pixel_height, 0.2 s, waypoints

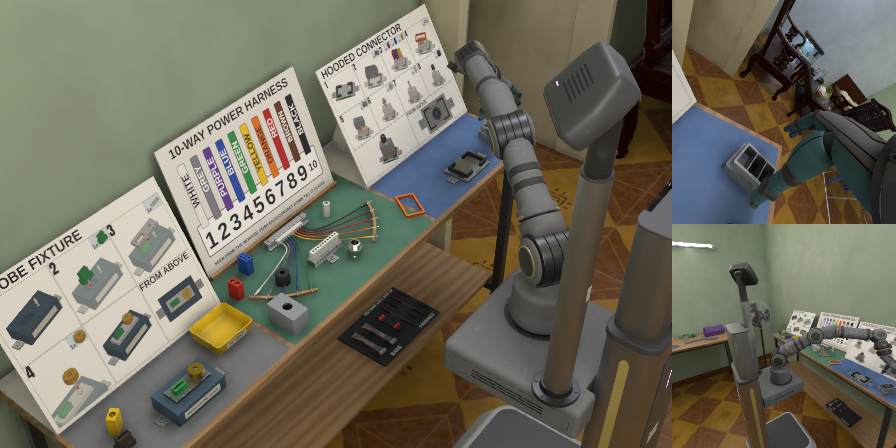R 368 1283 1962, 0 100 0, 85 0 52, 81, tips 13 -10 103, 18 89 104, 3 90 105. Base. Camera 1372, -1 64 77, 100 2 0

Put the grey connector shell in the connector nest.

R495117068501501500497t500505501i500495501m500495500 B500500500
